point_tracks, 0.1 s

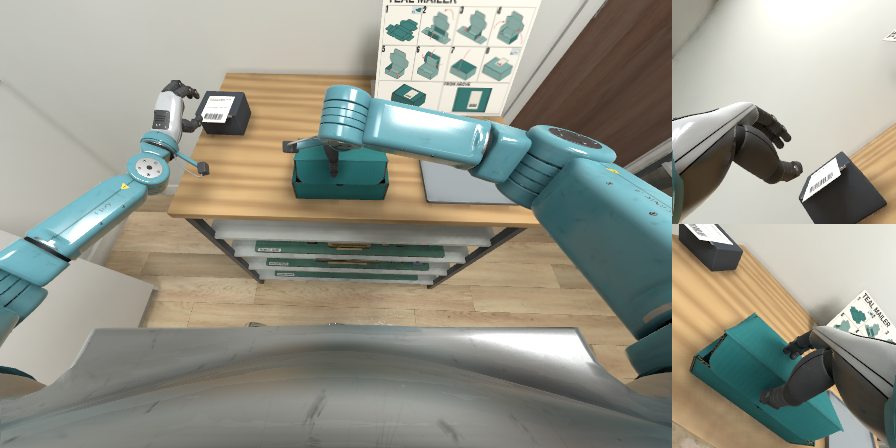R -1 -147 548, 0 46 89, 2 -89 46, 73, tips 19 14 126, 21 102 125, 3 103 125. L -347 -288 583, 5 -53 85, -3 85 53, 34, tips 15 -22 124, 21 -71 125, 4 -71 125. Base. Head 0 62. Camera 526, 0 -47 -88
0: (334.4, 114.7, 0.442)
1: (334.2, 175.7, 0.526)
2: (335.0, 145.0, 0.569)
3: (0.019, 0.014, 0.126)
4: (0.021, 0.102, 0.125)
5: (0.003, 0.103, 0.125)
10: (161.8, 112.4, 0.481)
11: (197.5, 118.1, 0.598)
12: (191.2, 93.6, 0.569)
13: (0.015, -0.022, 0.124)
14: (0.021, -0.071, 0.125)
15: (0.004, -0.071, 0.125)
base: (0.000, 0.000, 0.000)
head: (-0.001, 1.082)

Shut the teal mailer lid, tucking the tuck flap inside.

0: (334.8, 112.7, 0.443)
1: (334.5, 172.0, 0.529)
2: (335.3, 146.8, 0.567)
3: (0.019, 0.019, 0.126)
4: (0.021, 0.101, 0.125)
5: (0.004, 0.100, 0.126)
10: (162.0, 112.4, 0.482)
11: (197.6, 118.2, 0.598)
12: (191.3, 93.7, 0.569)
